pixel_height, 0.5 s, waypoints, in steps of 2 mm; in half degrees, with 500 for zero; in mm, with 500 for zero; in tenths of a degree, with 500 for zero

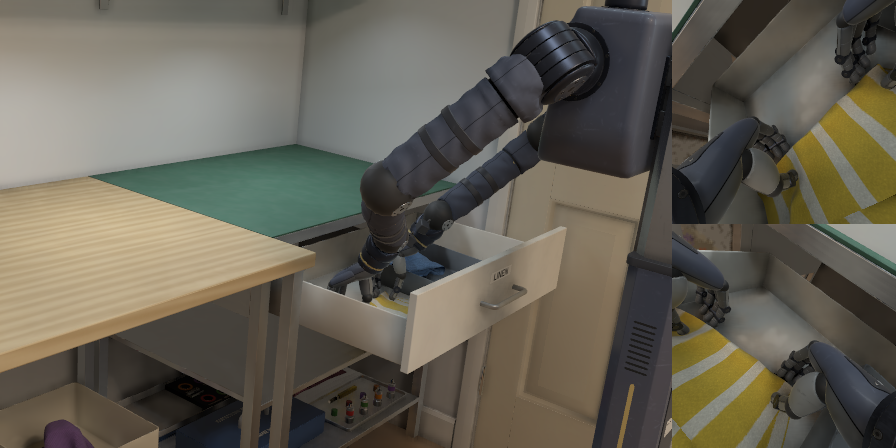R 180 707 1869, -3 97 -24, -96 5 29, 25, tips 15 27 124, 21 66 126, 4 68 126, -12 69 122, -27 70 109. L 102 708 1713, 8 99 -11, 80 -13 -59, 29, tips 15 -25 124, 21 -69 125, 4 -68 125, -12 -68 122, -28 -71 109. Base. Camera 1336, 3 28 96, 100 -9 0

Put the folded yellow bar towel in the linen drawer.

R385294313499500499481t500509500i500488500m500490500r500491500l500491500 L350316313499500499485t500493500i500507500m500510500r500509500l500511500 B500500500
